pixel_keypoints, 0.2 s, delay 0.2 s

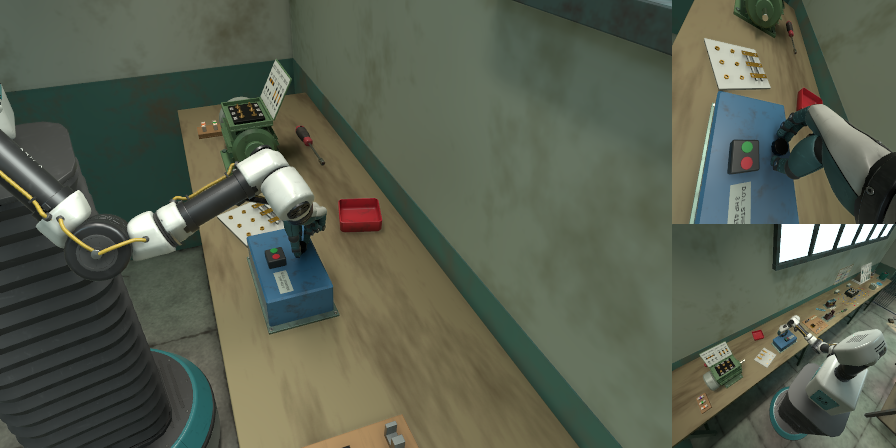R -77 44 1018, 1 80 60, 17 -59 79, 32, tips 15 23 125, 24 70 126, 7 70 126, -9 41 60, -22 40 55. Base. Camera 747, -1 -80 -60

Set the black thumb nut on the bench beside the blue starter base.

R460460501454534513472524490t500500500i500499499m500500499r499500505l501499503 B500500500
